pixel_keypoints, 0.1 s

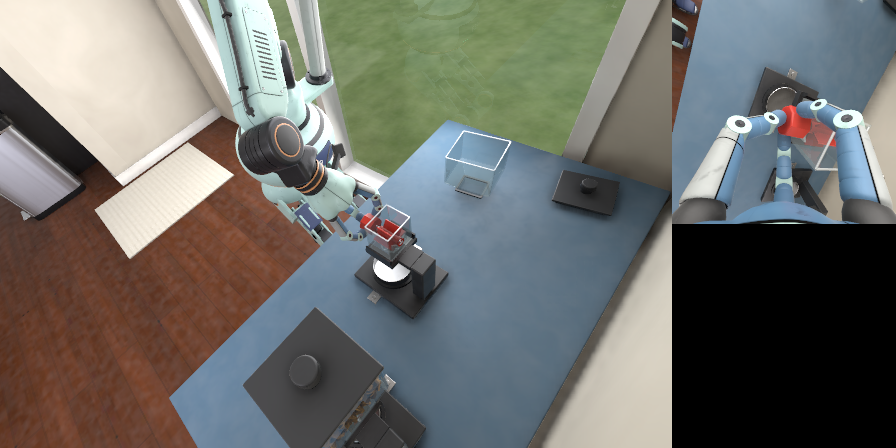R 56 -9 665, 61 42 67, 55 38 -74, 22, tips 0 -5 145, 22 12 146, -23 13 146. Base. Camera 686, -22 -59 -78

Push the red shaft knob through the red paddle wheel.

R490452496525490489533498506t500507496i477494490m524492489 B500500500
